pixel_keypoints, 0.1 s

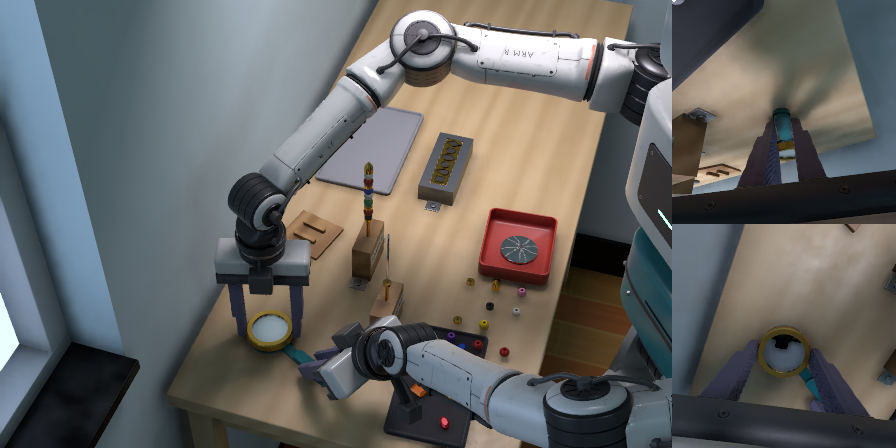R -98 151 1606, 2 70 72, 100 3 -5, 70. L -29 203 1561, -46 19 87, -71 51 -49, 21. Base. Camera 1279, -2 -70 -72

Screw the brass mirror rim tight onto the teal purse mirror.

R428571500407648502459655499 L518698500474715503484702497 B500500500
